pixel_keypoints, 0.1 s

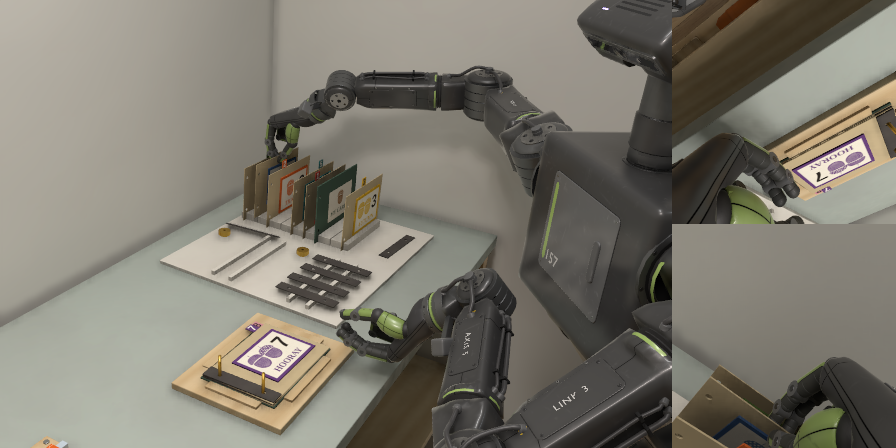R -127 -148 1558, -22 84 50, -84 -42 33, 0, tips 15 42 124, 23 53 125, 6 53 125, -10 40 63, -21 39 57. L 19 152 1068, -91 -23 34, 2 -85 -52, 14, tips 15 -32 125, 24 -61 126, 7 -62 125, -10 -40 66, -21 -39 60. Base. Camera 1528, 7 -90 -42

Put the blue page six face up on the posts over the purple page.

R446310478t502515494i499493497m499493496r500500498l501501498 L586682500511632499511662501t500501500i500499500r500500500l500500500 B500500500
